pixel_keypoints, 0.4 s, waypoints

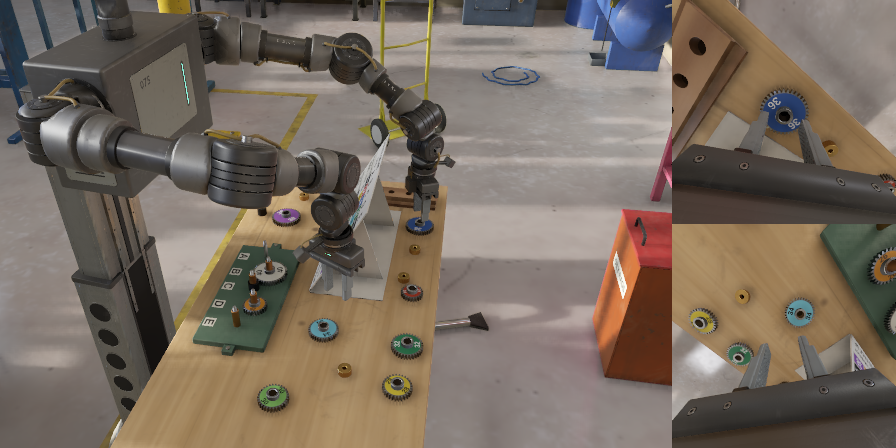R 4 138 1296, 3 83 56, -77 -34 54, 39. L 235 -34 1694, 3 82 57, 26 54 -80, 43. Base. Camera 988, -2 -83 -56

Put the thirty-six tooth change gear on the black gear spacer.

R499527500 L585439508 B500500500
